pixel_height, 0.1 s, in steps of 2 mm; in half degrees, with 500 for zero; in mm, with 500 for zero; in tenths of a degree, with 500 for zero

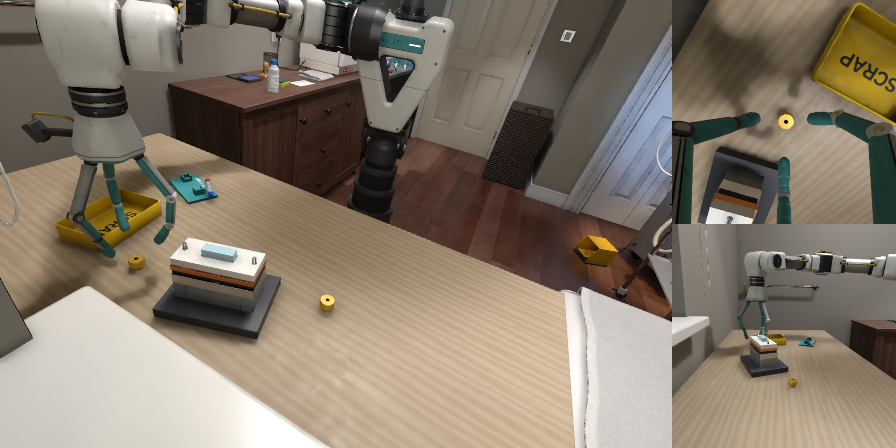R -282 367 444, 0 100 -1, 33 1 94, 64, tips 0 -39 199, 33 19 200, -33 19 199. Base. Camera 1214, 8 55 83, 99 -14 0

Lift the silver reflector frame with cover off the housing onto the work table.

R139211452501495499530t500483500i515509500m485509500 B500500500
